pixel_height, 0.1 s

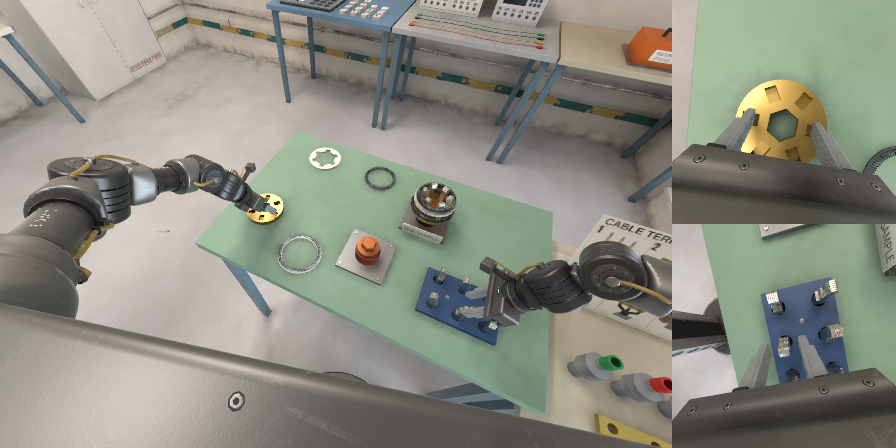R 329 657 220, -33 93 16, 43 0 90, 40. L -249 727 591, 27 89 38, 82 0 -58, 78. Base. Camera 757, 0 82 57, 100 0 0

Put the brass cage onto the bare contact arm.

R469303101 L263205026
